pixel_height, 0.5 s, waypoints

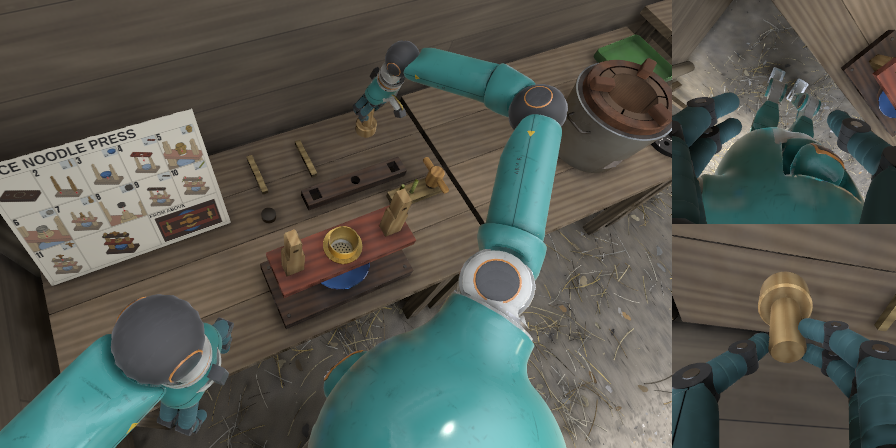R 166 883 774, -13 96 24, -81 4 -59, 21, tips 0 -18 145, 12 19 146, -12 20 147. L -113 617 77, 0 100 -1, 35 1 94, 71, tips 0 45 146, 12 -43 147, -12 -43 147. Base. Camera 1020, 8 89 45, 100 -9 0

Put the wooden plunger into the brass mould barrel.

R364124228493417486484t500519492i500487496m500484494 L206378402500500500501t500500500i500500500m500500500 B500500500
